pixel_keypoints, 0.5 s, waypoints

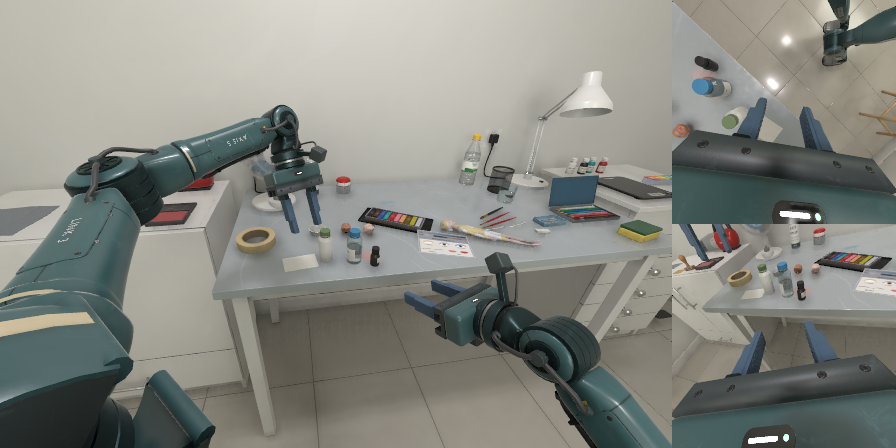R 162 125 508, -46 -9 89, 87 -24 42, 56. L -65 -1 601, 23 95 21, -77 31 -56, 47. Camera 455, 0 -87 -48

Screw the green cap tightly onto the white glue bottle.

R648639500 L453415493455506490480492491
